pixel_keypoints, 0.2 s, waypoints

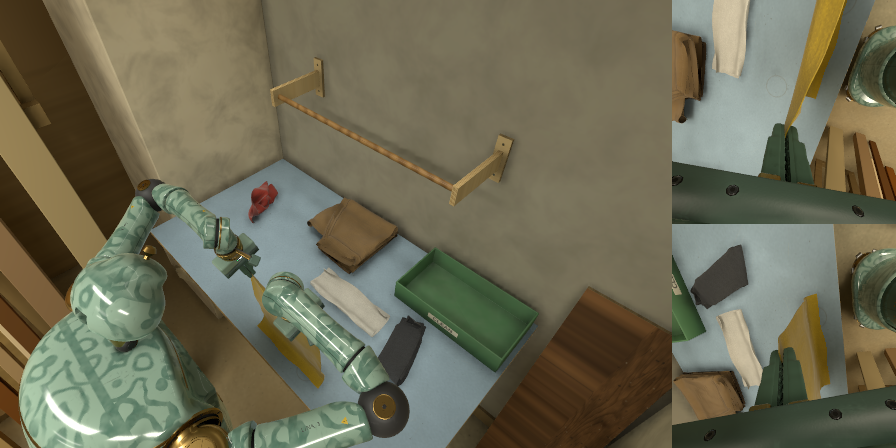R -63 260 995, 22 55 81, -68 67 -28, 2. L -243 135 1128, 21 55 81, -68 68 -28, 2. Base. Camera 1158, -2 -71 -70

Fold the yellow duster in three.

R466629522484647521476660520 L402542520418573520421569518 B500500500
